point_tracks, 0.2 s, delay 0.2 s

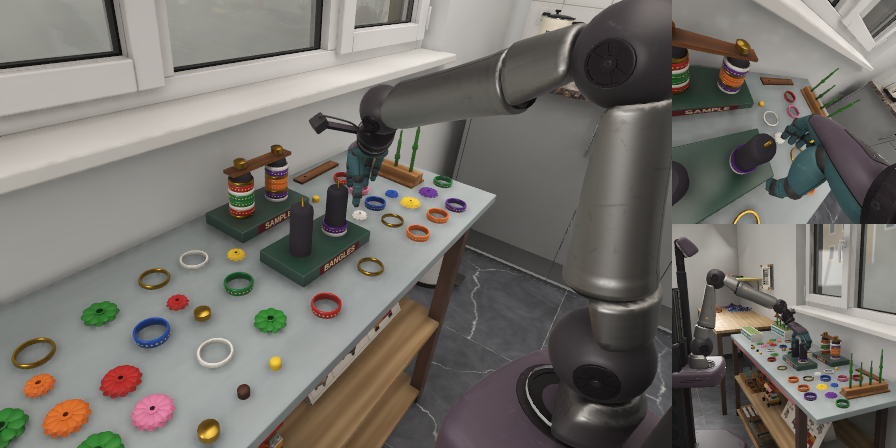R 38 -69 891, -8 84 53, -5 -54 84, 64, tips 15 7 124, 21 87 125, 4 86 126, -12 87 122, -27 89 109. Base. Camera 536, 8 -85 -53
0: (360.1, 134.3, 0.827)
1: (355.4, 199.6, 0.855)
2: (351.9, 180.4, 0.926)
3: (0.015, 0.007, 0.124)
4: (0.021, 0.087, 0.125)
5: (0.004, 0.086, 0.126)
6: (-0.012, 0.087, 0.122)
7: (-0.027, 0.089, 0.109)
base: (0.000, 0.000, 0.000)

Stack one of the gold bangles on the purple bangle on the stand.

0: (377.9, 169.7, 0.806)
1: (368.4, 235.2, 0.834)
2: (371.4, 213.4, 0.905)
7: (-0.027, 0.090, 0.109)
